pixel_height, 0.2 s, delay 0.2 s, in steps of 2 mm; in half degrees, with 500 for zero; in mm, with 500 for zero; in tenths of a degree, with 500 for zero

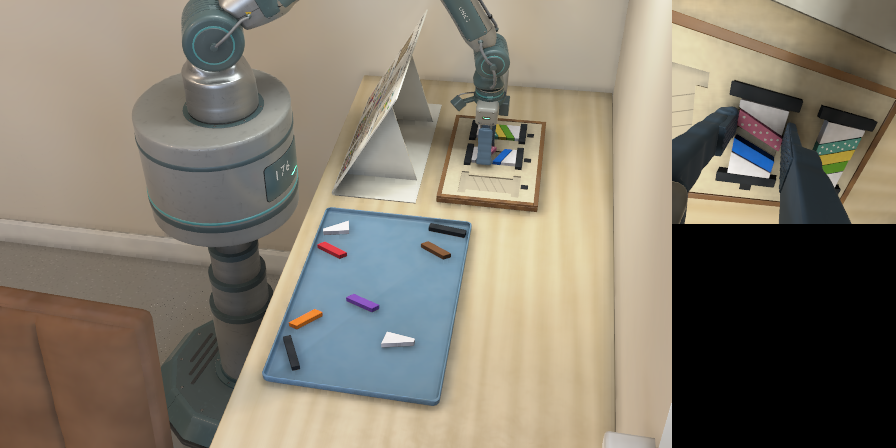R 295 1177 1738, 3 99 10, 23 -11 97, 55. Base. Camera 1992, -3 63 78, 100 5 0

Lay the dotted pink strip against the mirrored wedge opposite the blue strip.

R486145406500500500499 B500500500
